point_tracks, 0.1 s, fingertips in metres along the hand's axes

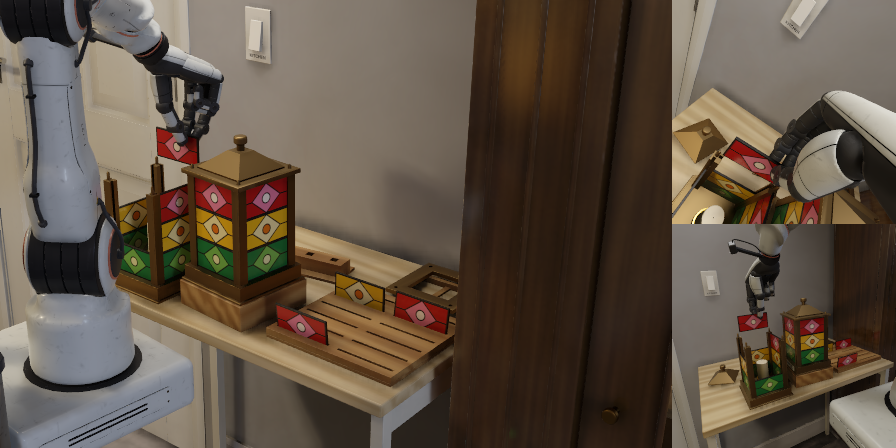R -280 -168 1903, 3 90 43, 61 -35 70, 0, tips 21 56 176, 33 76 177, 8 76 178, -14 61 79, -31 60 72. Base. Camera 850, 1 -93 -38
0: (178.8, 70.6, 1.851)
1: (181.0, 134.4, 1.895)
2: (188.8, 131.3, 1.910)
3 thumb: (0.021, 0.056, 0.176)
4 index: (0.033, 0.076, 0.177)
5 middle: (0.008, 0.076, 0.178)
6 ring: (-0.014, 0.061, 0.079)
7 little: (-0.031, 0.060, 0.072)
base: (0.000, 0.000, 0.000)

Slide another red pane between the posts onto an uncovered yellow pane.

0: (178.2, 78.1, 1.856)
1: (180.9, 141.5, 1.901)
2: (188.7, 138.2, 1.915)
3 thumb: (0.021, 0.072, 0.170)
4 index: (0.031, 0.067, 0.174)
5 middle: (0.008, 0.069, 0.174)
